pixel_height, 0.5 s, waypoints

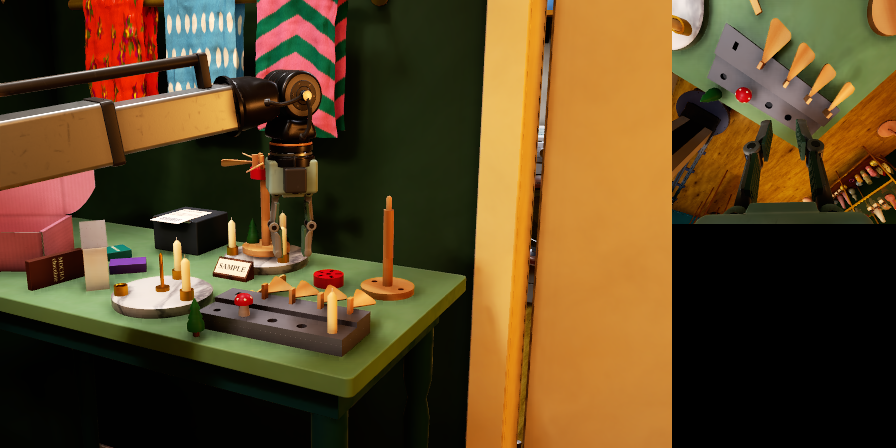R -67 284 1028, 0 100 0, 98 0 20, 30. Base. Camera 426, 0 24 97, 100 0 0

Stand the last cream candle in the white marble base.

R331269121499512499500 B500500500
